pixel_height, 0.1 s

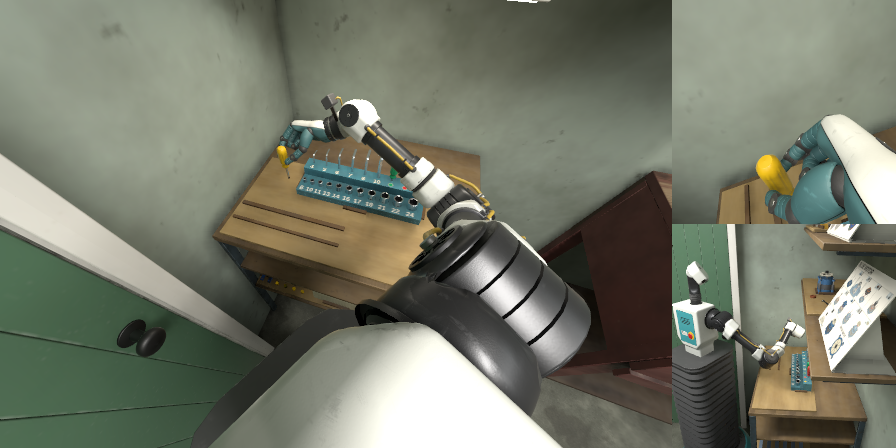R -139 440 523, -63 61 -47, -64 -8 76, 10, tips 15 29 124, 15 64 125, 7 44 66, -10 41 59, -22 41 53. Base. Head -43 55. Camera 658, 0 82 57, 100 0 0

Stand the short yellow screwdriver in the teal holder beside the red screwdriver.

R285154225494502506490t500505499i501496499m500500500r500500500l501500501 B500500500 E500499
